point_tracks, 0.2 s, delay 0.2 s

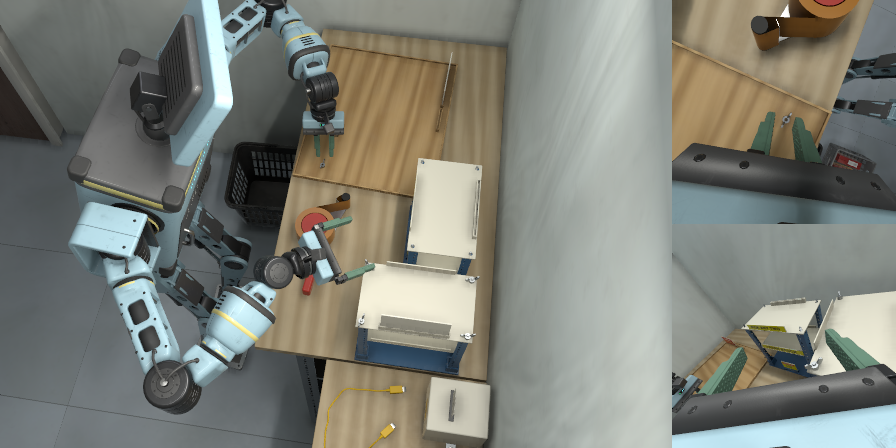R 48 45 1598, 87 -27 41, 41 86 -30, 110. L -31 -204 2017, 2 74 67, -100 -1 4, 26. Base. Camera 1778, -2 -46 -89
0: (309.1, 258.9, 1.549)
1: (344.5, 218.2, 1.618)
2: (368.9, 268.8, 1.579)
10: (322.3, 114.7, 1.936)
11: (315.7, 150.6, 2.018)
12: (331.9, 150.7, 2.016)
base: (0.000, 0.000, 0.000)

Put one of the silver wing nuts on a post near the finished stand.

0: (309.1, 258.9, 1.548)
1: (344.5, 218.3, 1.617)
2: (368.9, 268.9, 1.579)
10: (317.1, 116.3, 1.957)
11: (310.9, 151.9, 2.038)
12: (326.9, 151.8, 2.036)
